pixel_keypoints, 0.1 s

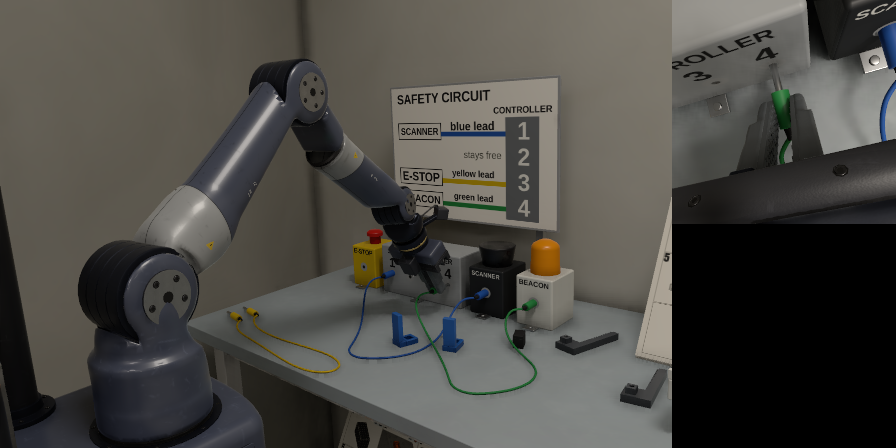R 207 128 1269, 44 73 53, 69 11 -72, 13. Base. Camera 462, -7 -98 -21

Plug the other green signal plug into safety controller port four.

R580527508597586504606588511 B500500500
